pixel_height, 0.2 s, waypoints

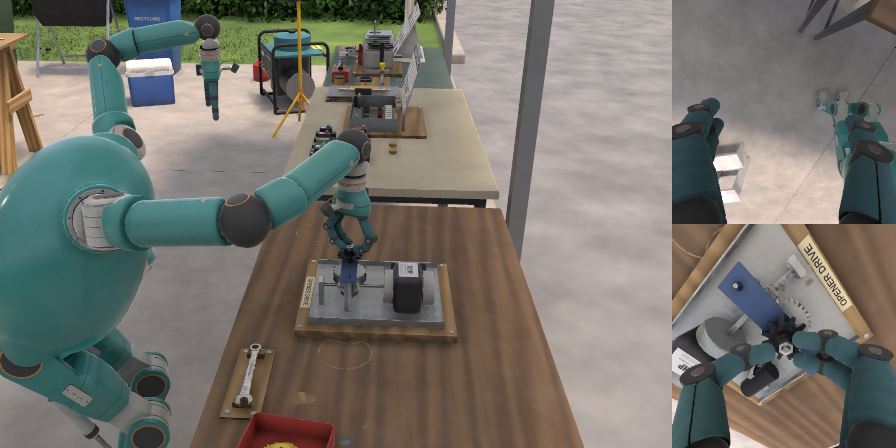R 32 702 1320, -1 100 0, -74 0 68, 16, tips 0 -17 130, 12 16 130, -12 16 131. L -364 592 2012, 0 100 0, 23 0 -97, 126, tips 0 75 145, 12 -74 147, -12 -74 147. Base. Camera 829, 0 44 90, 100 0 0

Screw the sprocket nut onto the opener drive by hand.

R350249127500441500497t500503500i500498500m500497500 L213107237500500500500
